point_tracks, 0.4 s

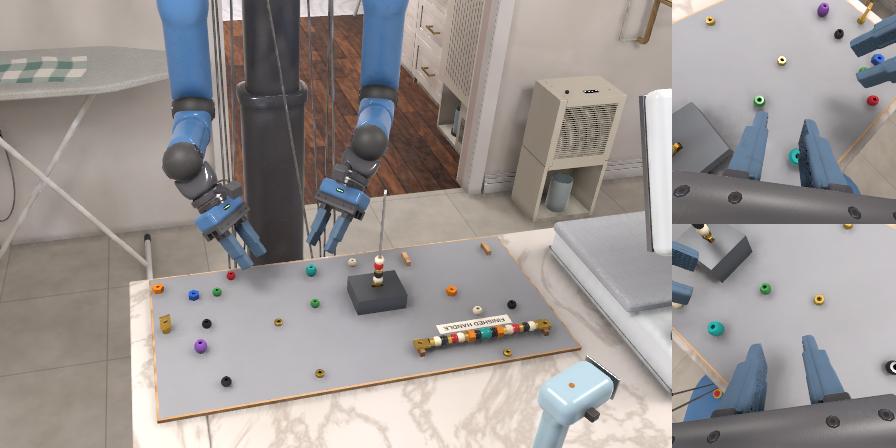R -164 62 1351, 56 81 20, -46 50 -74, 37. L -28 37 1379, -43 90 -8, -82 -35 46, 32. Base. Camera 921, 3 -82 -57
0: (214.3, 205.1, 1.327)
1: (258.5, 247.4, 1.372)
2: (242.6, 262.9, 1.331)
10: (346.5, 187.7, 1.389)
11: (310.3, 237.0, 1.391)
12: (331.5, 246.5, 1.367)
base: (0.000, 0.000, 0.000)

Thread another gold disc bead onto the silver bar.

0: (162.8, 211.0, 1.338)
1: (208.1, 254.3, 1.375)
2: (188.9, 269.2, 1.336)
10: (323.6, 201.1, 1.365)
11: (286.6, 251.2, 1.367)
12: (307.7, 261.1, 1.343)
